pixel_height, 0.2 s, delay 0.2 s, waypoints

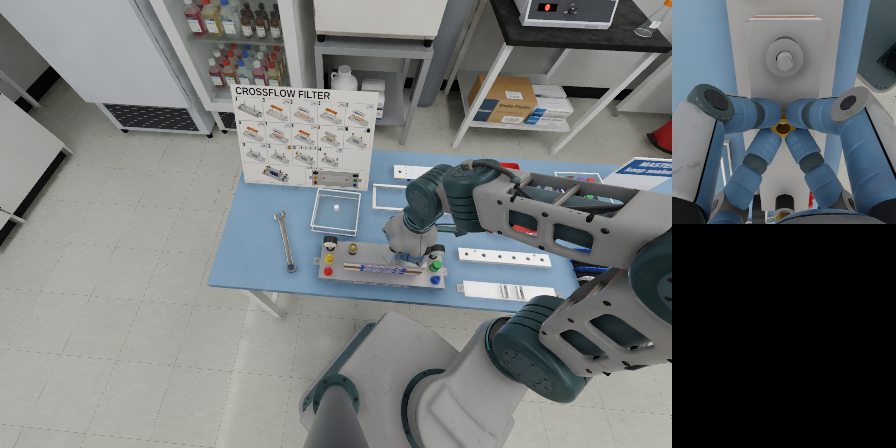R 160 618 248, 0 100 0, -77 0 -64, 12, tips 0 -16 155, 15 0 156, 0 15 156, -16 0 156. Base. Head 43 62. Camera 744, 0 89 46, 100 0 0

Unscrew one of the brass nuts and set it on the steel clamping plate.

R399251121500500500488t500503498i493500497m500494497r506500497 B500500500
